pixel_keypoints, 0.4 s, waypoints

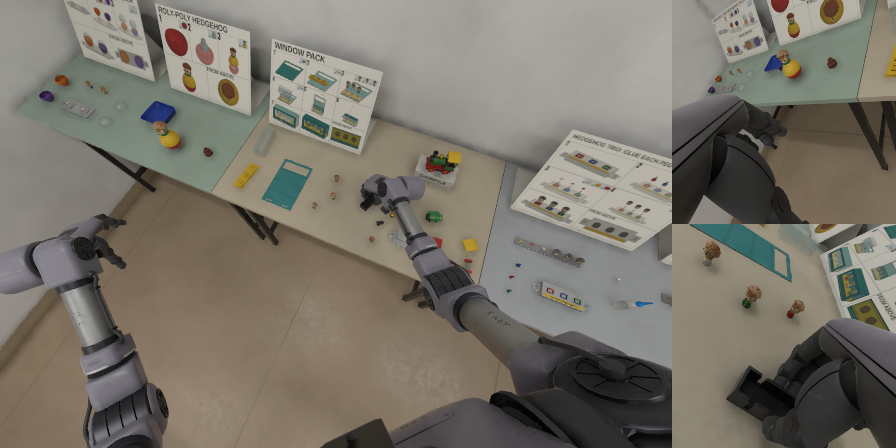R 129 -93 960, 0 36 93, -70 -66 26, 24, tips 15 25 124, 22 64 125, 5 64 125, -11 40 63, -27 38 57. L -553 49 659, 0 36 93, 36 87 -34, 96, tips 15 12 123, 26 -105 124, 5 -106 125, -16 -106 122, -40 -102 103. Base. Camera 882, 0 -36 -93

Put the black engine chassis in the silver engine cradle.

R541436477539465482533457478t504534486i498480493m500483492r500500496l500500498 L240503500 B500500500
